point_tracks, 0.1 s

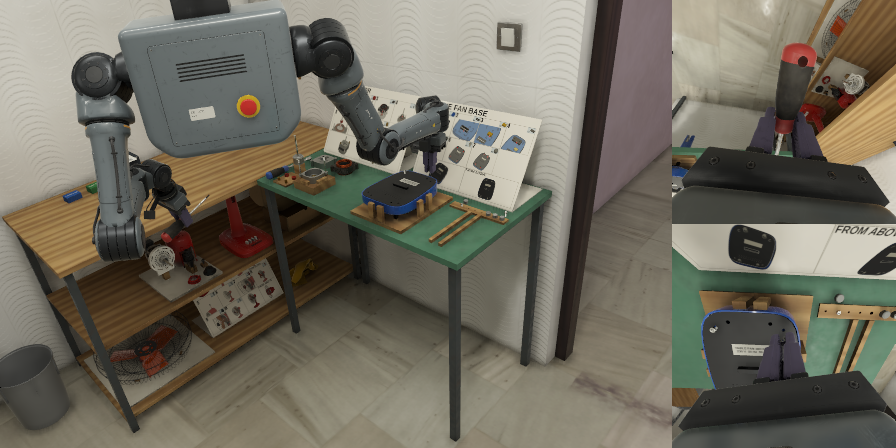R 313 -186 1840, 11 86 50, 83 20 -52, 8. L -464 -14 1684, 16 59 79, -82 -37 44, 27. Base. Camera 933, -11 -86 -51
0: (428.3, 133.2, 1.780)
1: (425.3, 166.5, 1.848)
2: (433.1, 167.7, 1.833)
10: (166.9, 193.3, 1.589)
11: (177.2, 215.5, 1.694)
12: (188.0, 221.1, 1.674)
base: (0.000, 0.000, 0.000)

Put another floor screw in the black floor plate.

0: (428.5, 136.2, 1.786)
1: (426.5, 169.5, 1.851)
2: (432.0, 170.4, 1.841)
10: (166.9, 193.3, 1.589)
11: (180.3, 217.0, 1.688)
12: (184.9, 219.4, 1.680)
